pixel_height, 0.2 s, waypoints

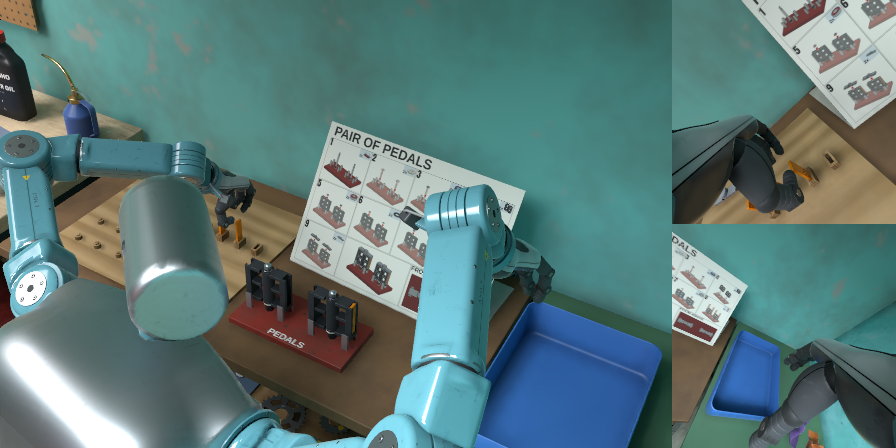R 221 706 757, 0 100 0, 83 0 56, 96, tips 15 -12 123, 21 106 124, 4 106 125. L -194 987 1317, 2 100 4, -51 4 -86, 16, tips 17 -25 107, 17 -68 107, 7 -43 74. Base. Camera 1067, 1 60 80, 100 -1 0

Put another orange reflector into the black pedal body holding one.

R499306361t500500500 L237222067500500500500t500500500i500500500m500500499
